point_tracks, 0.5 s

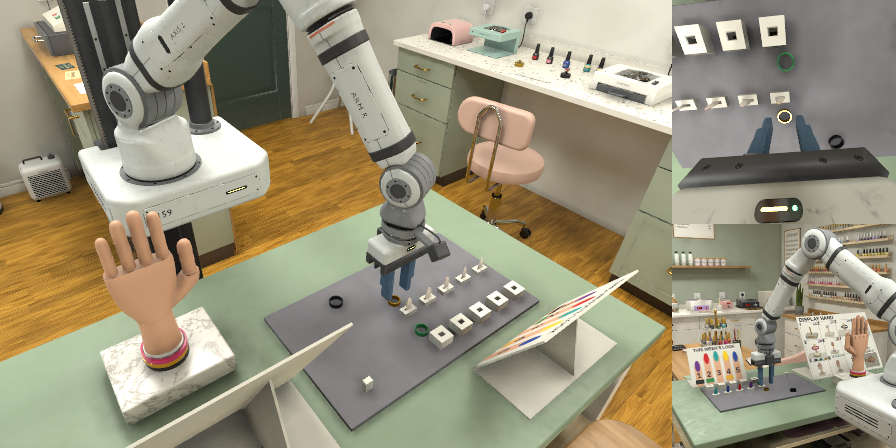R 108 114 827, 0 81 59, -81 34 -48, 33. Base. Camera 1478, 0 -81 -58
0: (400.9, 233.2, 0.756)
1: (405.9, 280.5, 0.840)
2: (383.9, 292.5, 0.814)
base: (0.000, 0.000, 0.000)

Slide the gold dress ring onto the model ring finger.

0: (399.4, 244.8, 0.769)
1: (404.5, 290.2, 0.852)
2: (382.7, 302.3, 0.827)
